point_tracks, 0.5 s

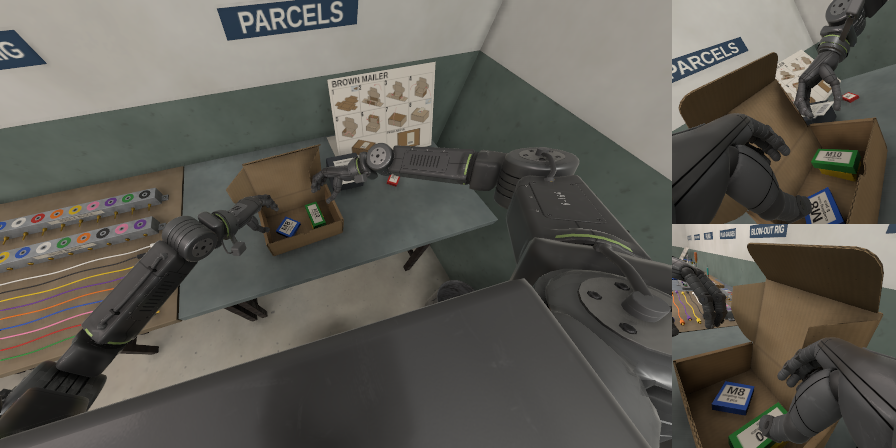R -41 -87 660, -44 73 52, -78 -60 18, 41, tips 13 14 104, 17 67 105, 3 68 105, -11 67 102, -23 68 92. L -175 -15 594, 35 26 90, -30 94 -16, 47, tips 13 -9 105, 18 -68 106, 4 -71 105, -11 -71 102, -22 -69 93. Base. Head -16 58. Camera 662, 0 -52 -85
0: (339.8, 157.8, 0.597)
1: (329.2, 199.6, 0.655)
2: (313.4, 187.7, 0.666)
3: (0.013, 0.014, 0.104)
4: (0.017, 0.067, 0.105)
5: (0.003, 0.068, 0.105)
6: (-0.011, 0.067, 0.102)
7: (-0.023, 0.068, 0.092)
10: (235.2, 201.5, 0.486)
11: (264.7, 229.3, 0.589)
12: (273.4, 205.4, 0.599)
13: (0.013, -0.009, 0.105)
14: (0.018, -0.068, 0.106)
15: (0.004, -0.071, 0.105)
16: (-0.011, -0.071, 0.102)
17: (-0.022, -0.069, 0.093)
base: (0.000, 0.000, 0.000)
head: (-0.273, 1.020)

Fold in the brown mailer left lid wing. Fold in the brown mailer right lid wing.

0: (349.9, 153.3, 0.582)
1: (340.2, 191.9, 0.665)
2: (322.1, 182.2, 0.657)
3: (0.013, 0.013, 0.104)
4: (0.017, 0.065, 0.105)
5: (0.003, 0.067, 0.106)
6: (-0.011, 0.066, 0.102)
10: (177.6, 214.9, 0.473)
11: (214.8, 235.8, 0.584)
12: (228.1, 218.0, 0.584)
13: (0.013, -0.012, 0.105)
14: (0.018, -0.065, 0.106)
15: (0.004, -0.067, 0.105)
16: (-0.011, -0.066, 0.102)
17: (-0.023, -0.070, 0.091)
